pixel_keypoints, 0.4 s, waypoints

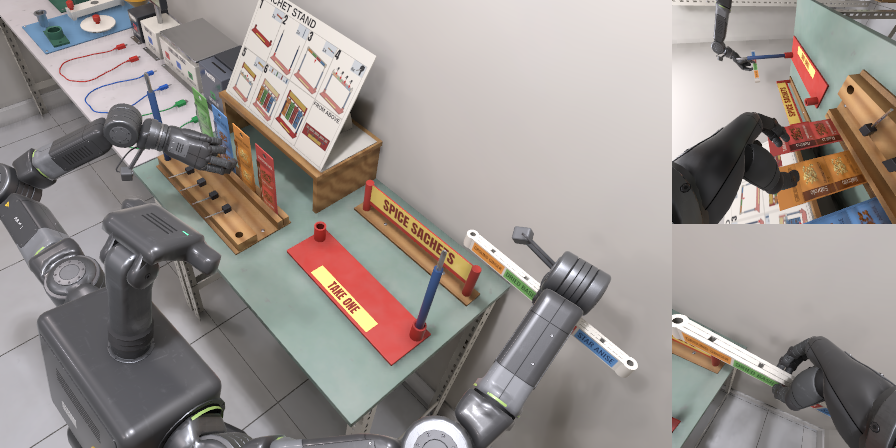R 379 131 936, -16 54 83, 78 -45 44, 15, tips 16 32 124, 24 62 125, 6 62 125, -10 43 56, -21 40 53. L -266 -150 1185, 51 -4 86, -77 -47 44, 46, tips 15 -16 125, 24 -77 125, 6 -77 126, -10 -40 66, -21 -39 59. Base. Camera 1003, 5 -66 -75

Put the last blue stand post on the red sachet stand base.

R741559499701609503708601496t502517495i499493498m499493497r500500499l501500500 L303369534326363532347373545t500500500i500500500m500500500r500500500l501501499 B500500500
